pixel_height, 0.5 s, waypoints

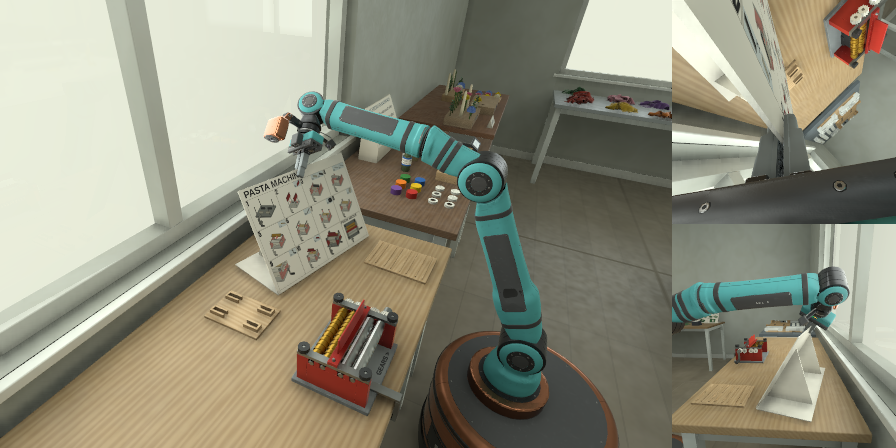R -81 483 1059, -13 66 -74, 66 -50 -56, 3. Base. Camera 740, 3 53 85, 100 -6 0

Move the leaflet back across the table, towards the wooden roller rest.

R298174252499500500497 B500500500
